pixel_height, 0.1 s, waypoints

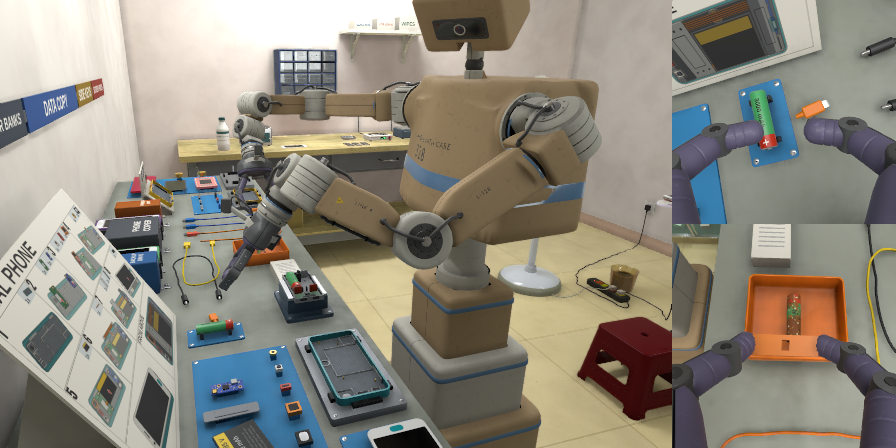R -189 349 1159, 20 74 -64, -95 0 -30, 40, tips 0 -28 145, 0 29 146. L -202 378 771, -58 79 -19, -12 15 98, 26, tips 0 21 130, 0 -21 131. Base. Camera 460, 0 32 95, 100 0 0

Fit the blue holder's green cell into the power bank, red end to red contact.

R260206111500500500486t500540480i500444463 L215293074498490498501t500501500i500500500 B500501500
